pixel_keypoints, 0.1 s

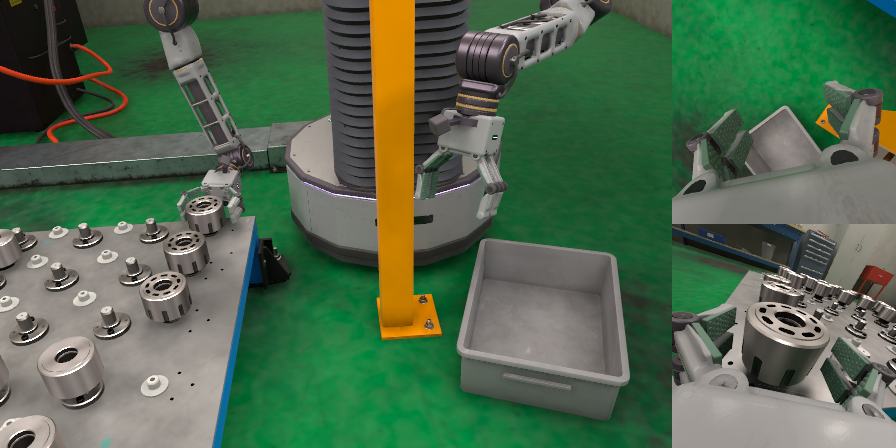R -306 -22 1331, -17 64 -75, -98 -4 19, 112. L 193 -33 917, -15 95 28, -76 -30 57, 99. Camera 901, -7 -85 -53

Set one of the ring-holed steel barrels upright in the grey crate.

R387439500 L633359500
